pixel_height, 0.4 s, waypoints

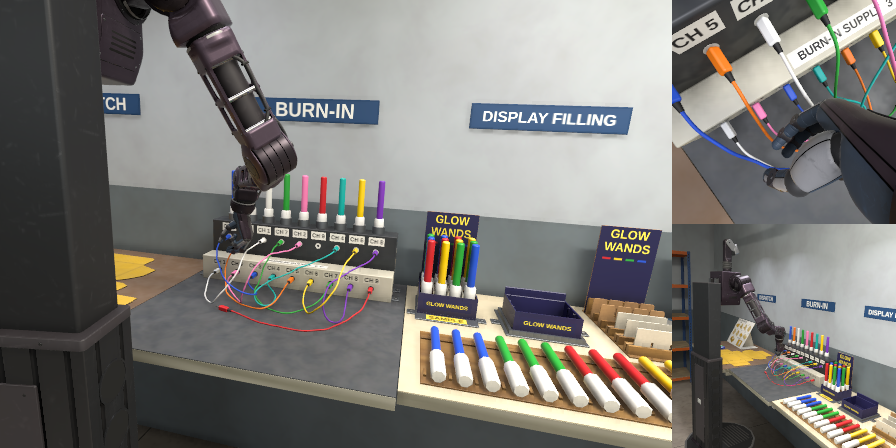R -292 284 1004, -74 67 3, 67 73 14, 20, tips 13 23 104, 20 55 105, 5 56 105, -8 34 56, -18 33 50. Base. Camera 421, 1 20 98, 100 -5 0

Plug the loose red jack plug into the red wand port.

R228260109517457481500t500500500i500501500m500500500r500499499l500500500 B500500500
